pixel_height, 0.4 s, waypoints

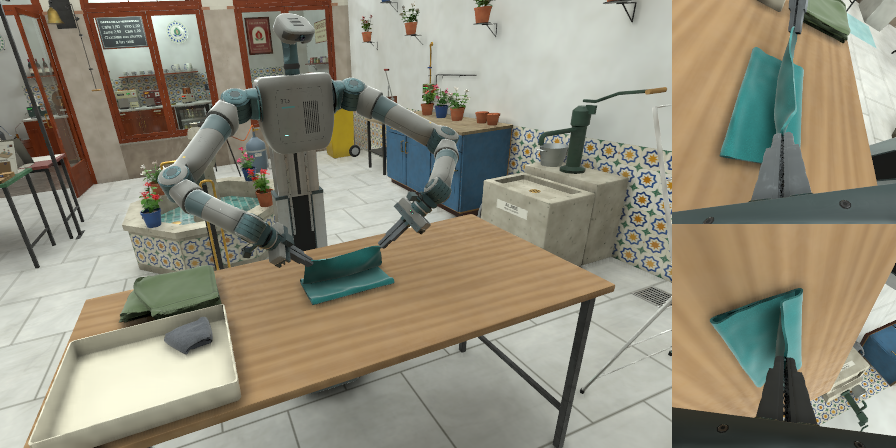R -134 603 1138, 54 70 47, -12 -49 87, 3. L 123 602 1234, -71 70 0, -49 -49 72, 2. Base. Camera 728, -3 39 92, 100 7 0

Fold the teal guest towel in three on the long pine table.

R311272100510515520498 L386253100521486491498 B500500501
